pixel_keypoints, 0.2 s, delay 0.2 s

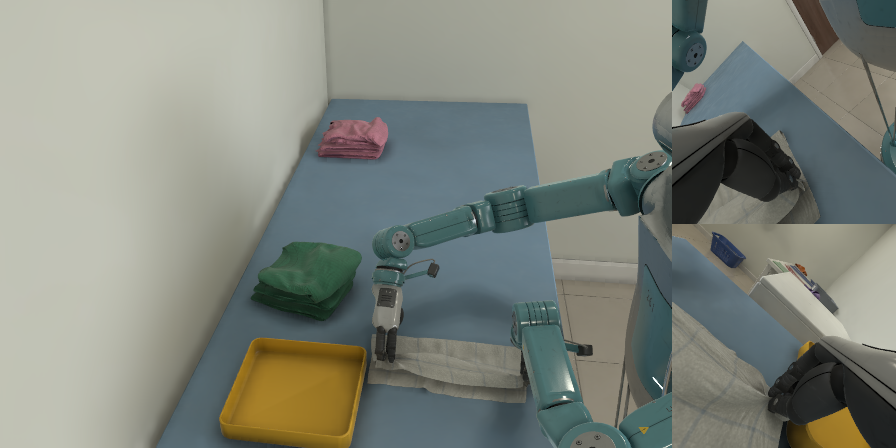R 105 259 1354, 1 92 39, -25 38 -89, 0, tips 14 39 124, 21 50 125, 4 49 125. L 365 281 1298, 3 87 48, -17 48 -86, 0, tips 12 -39 124, 21 -44 123, 8 -49 124. Base. Camera 966, -4 -86 -52

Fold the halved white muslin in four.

R555608527552692508550697507t506535482i497476487m501489494 L694636525690726505688716510t507466483i497518489m498509495 B500500500
